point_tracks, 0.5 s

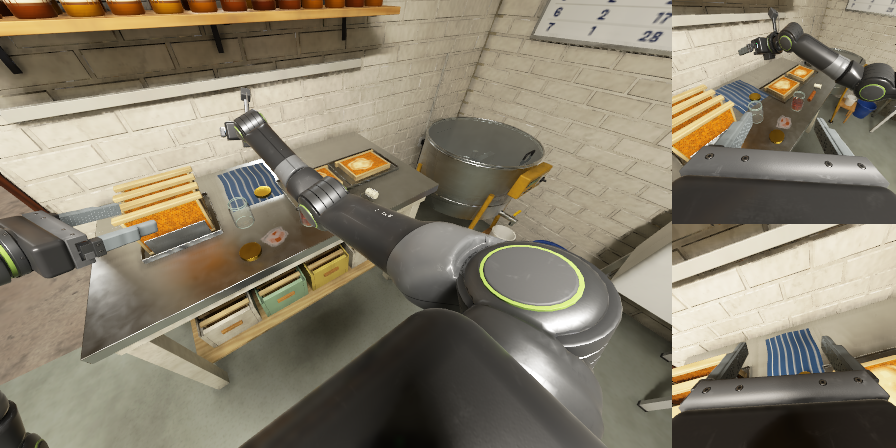R -307 -299 739, -46 -27 85, 89 -20 41, 106. L -357 -9 386, 39 -35 85, 91 31 -29, 90. Camera 618, 0 -69 -73
0: (246.6, 129.3, 0.638)
1: (221.1, 133.1, 0.713)
2: (261.7, 131.8, 0.766)
10: (16.2, 249.2, 0.284)
11: (149.0, 227.8, 0.370)
12: (108.3, 208.6, 0.402)

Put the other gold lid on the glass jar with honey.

0: (243.1, 149.2, 0.601)
1: (220.3, 153.0, 0.686)
2: (263.1, 168.1, 0.736)
10: (15.3, 249.5, 0.283)
11: (148.6, 228.0, 0.369)
12: (107.8, 208.7, 0.401)
